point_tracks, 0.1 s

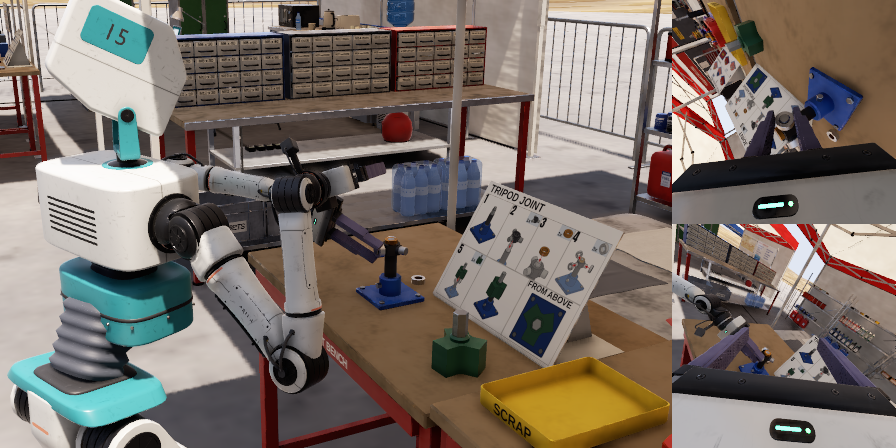R 27 -92 1575, 39 -16 91, 88 -24 -42, 128. L 87 61 1811, 81 53 -26, -22 68 70, 34. Base. Camera 743, 0 -95 -31
0: (324.3, 183.9, 1.467)
1: (316.2, 186.3, 1.606)
2: (381.7, 166.9, 1.545)
10: (330.8, 222.3, 1.842)
11: (370.1, 257.4, 1.830)
12: (376.0, 242.0, 1.793)
base: (0.000, 0.000, 0.000)

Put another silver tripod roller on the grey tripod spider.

0: (324.5, 184.0, 1.467)
1: (316.4, 186.4, 1.607)
2: (381.9, 167.0, 1.545)
10: (331.0, 221.8, 1.843)
11: (369.7, 258.7, 1.836)
12: (377.3, 239.2, 1.789)
